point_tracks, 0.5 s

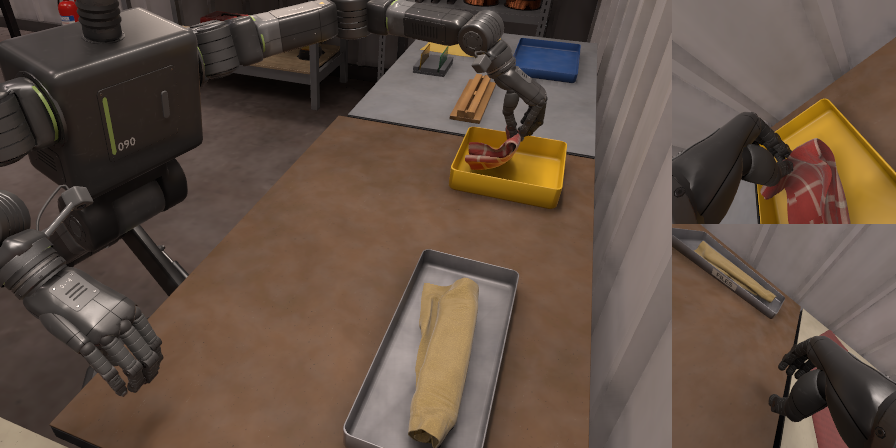R -245 165 639, 14 82 55, 91 12 -40, 38, tips 15 20 124, 21 73 126, 4 73 125, -12 74 122, -28 75 110. L 385 -189 1117, 4 82 57, -93 -18 32, 0, tips 12 -36 124, 20 -50 125, 4 -51 125, -12 -47 122, -28 -49 109. Base. Camera 607, 0 -81 -59
0: (91.8, 284.5, 0.573)
1: (112.7, 355.3, 0.651)
2: (148.8, 366.1, 0.628)
3: (0.015, 0.020, 0.124)
4: (0.021, 0.073, 0.126)
5: (0.004, 0.073, 0.125)
6: (-0.012, 0.074, 0.122)
7: (-0.028, 0.075, 0.110)
10: (528.4, 77.0, 1.048)
11: (513.7, 132.2, 1.120)
12: (523.7, 133.4, 1.114)
13: (0.012, -0.036, 0.124)
14: (0.020, -0.050, 0.125)
15: (0.004, -0.051, 0.125)
16: (-0.012, -0.047, 0.122)
17: (-0.028, -0.049, 0.109)
base: (0.000, 0.000, 0.000)

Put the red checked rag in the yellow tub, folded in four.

0: (91.7, 284.5, 0.573)
1: (112.7, 355.3, 0.651)
2: (148.8, 366.1, 0.628)
6: (-0.013, 0.073, 0.122)
7: (-0.028, 0.075, 0.109)
10: (542.0, 112.4, 1.074)
11: (528.3, 164.4, 1.146)
12: (538.1, 165.5, 1.139)
13: (0.019, -0.069, 0.109)
14: (0.019, -0.032, 0.118)
15: (0.005, -0.042, 0.120)
16: (-0.012, -0.047, 0.121)
17: (-0.028, -0.050, 0.109)
